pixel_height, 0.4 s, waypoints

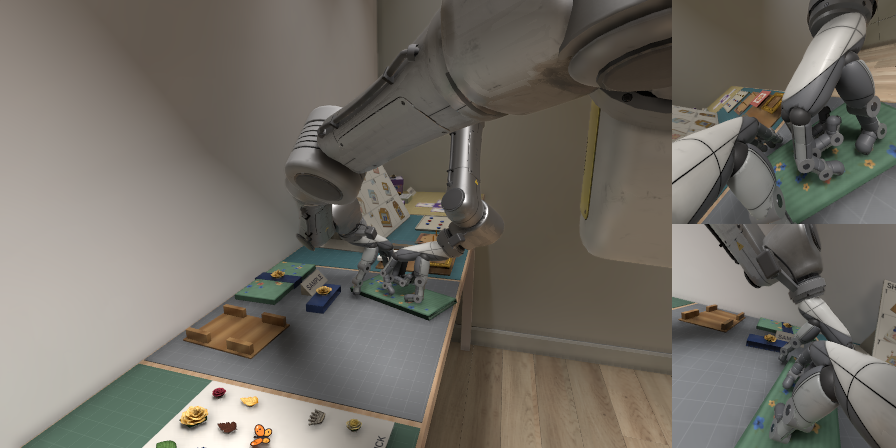R 121 406 859, -33 93 -17, -77 -17 62, 12, tips 16 31 122, 18 71 124, 7 47 80, -11 44 71. L 84 406 942, 1 100 0, -69 1 -72, 104, tips 8 16 129, 24 -119 132, 6 -120 131, -11 -120 128. Camera 426, -1 27 96, 100 4 0

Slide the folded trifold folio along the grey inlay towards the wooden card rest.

R399298013501500500507t499493503i500500499m500500500r500500500 L377280023499500501500t500500500i501499499m500500500r500501500
